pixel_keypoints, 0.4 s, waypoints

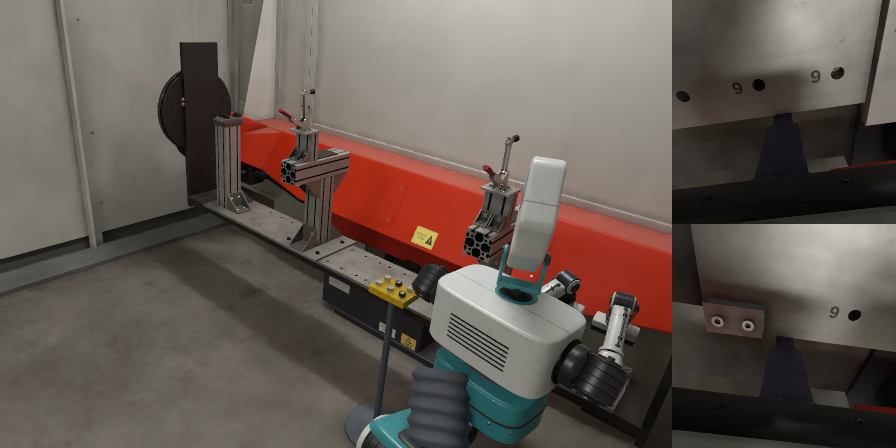R 908 446 1690, 11 79 60, -74 -33 58, 0. L 785 396 1789, 11 80 59, -74 -33 58, 0. Base. Camera 1043, 7 -91 -41

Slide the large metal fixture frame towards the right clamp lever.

R773669498769709494762705494 L723636495715671493720675493 B500500500
